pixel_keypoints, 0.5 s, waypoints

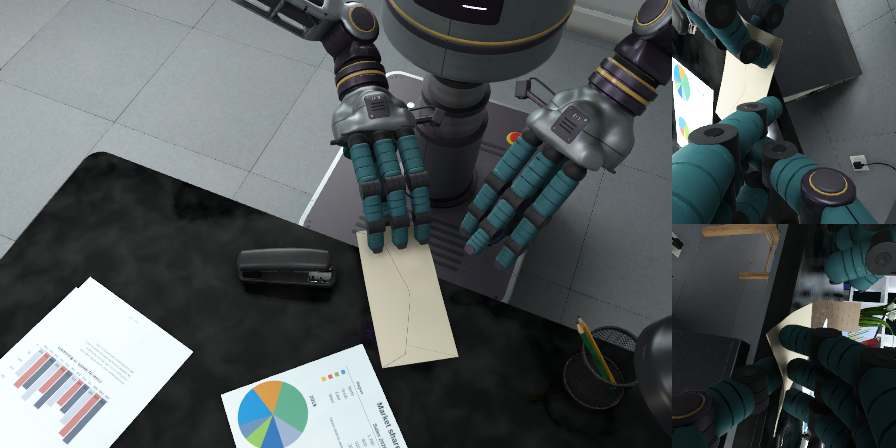R 94 13 1043, 20 96 -21, 8 -23 -97, 0, tips 0 -13 233, 37 8 234, 0 15 236, -37 9 234. L 244 8 987, -53 75 40, 59 -1 81, 0, tips 0 -26 228, 37 -14 248, 0 -50 253, -37 -15 249. Camera 900, 0 -55 -84

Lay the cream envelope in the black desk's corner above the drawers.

R531354418t500507497i500500499m500494498r500499500 L718412500t500470475i500501500m500526498r500501499
